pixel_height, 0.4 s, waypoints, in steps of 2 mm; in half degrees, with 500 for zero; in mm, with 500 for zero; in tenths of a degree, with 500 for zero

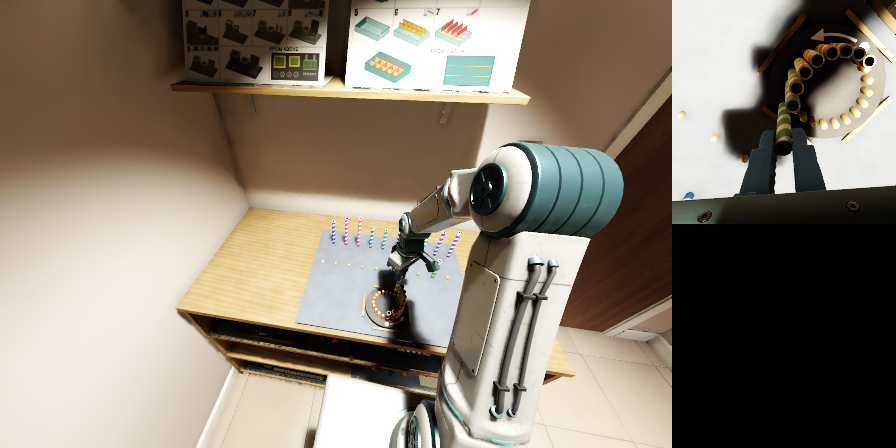R 211 617 441, 1 100 0, -81 1 -59, 13. Base. Camera 1550, 0 66 75, 100 0 0

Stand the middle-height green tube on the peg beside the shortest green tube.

R398277466500500500497 B500500500
